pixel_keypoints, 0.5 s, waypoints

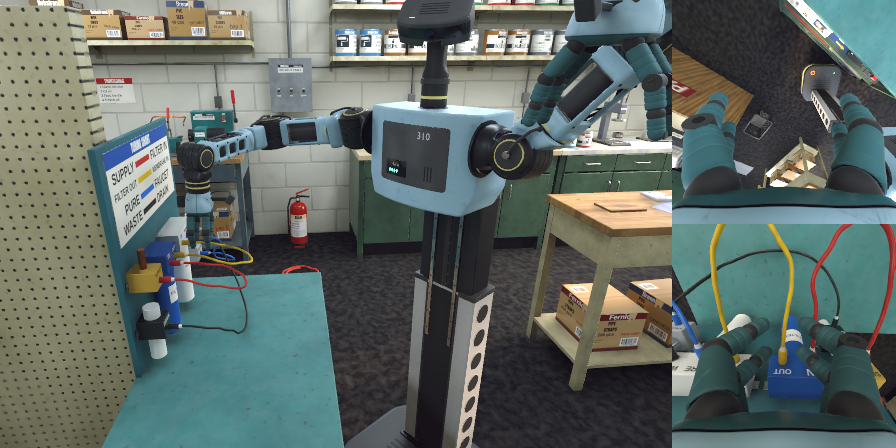R -354 41 1127, -4 93 36, 14 36 -92, 28, tips 18 -22 131, 19 22 131, -19 22 131, -19 -22 131. L 295 -119 487, 1 93 36, -65 -27 71, 112, tips 19 66 131, 19 -66 131, -19 -66 131, -19 66 131. Base. Camera 724, 0 -93 -36

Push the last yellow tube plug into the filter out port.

R401420487405481491404493484t500499501i500500500m500500500r500500500 L780168501699335500824352500
